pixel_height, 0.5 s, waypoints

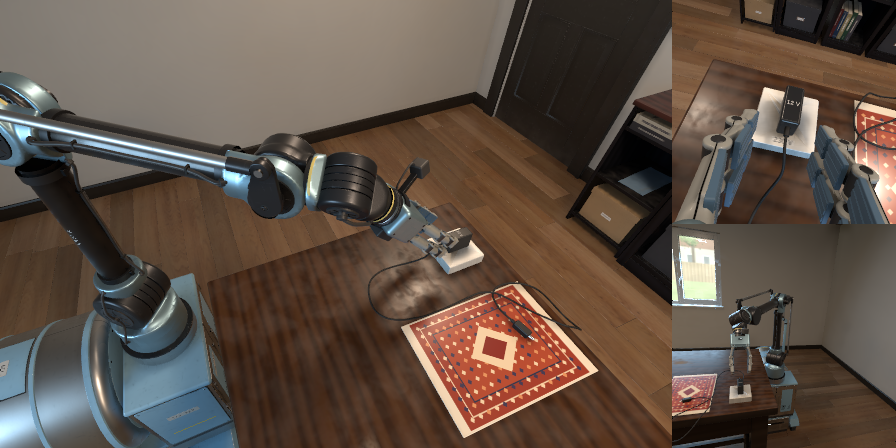R 172 508 458, 65 71 28, 39 0 -92, 55. Camera 599, -2 72 69, 100 3 0

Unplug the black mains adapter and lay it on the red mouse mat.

R451237060500502500484
